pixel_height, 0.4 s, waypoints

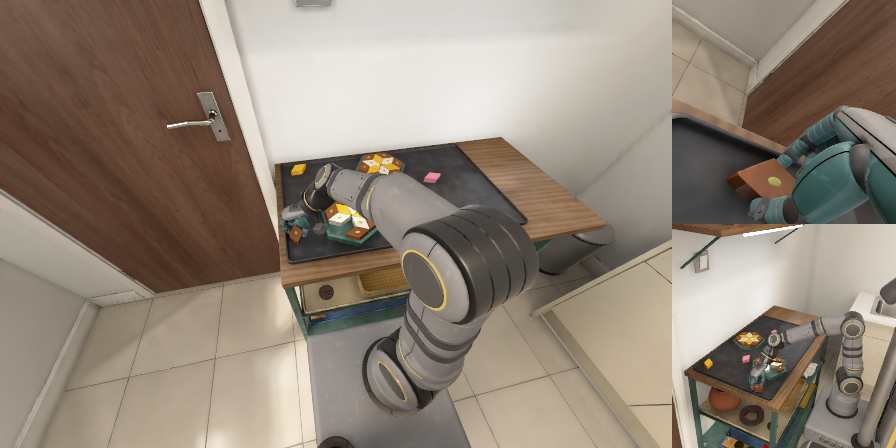R -108 502 384, 0 100 0, -97 0 26, 18, tips 13 18 105, 12 61 106, 5 37 62. Base. Camera 528, 0 77 64, 100 0 0

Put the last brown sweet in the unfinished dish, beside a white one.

R295229038500500500484t500508499i501493499m500500496 B500500500
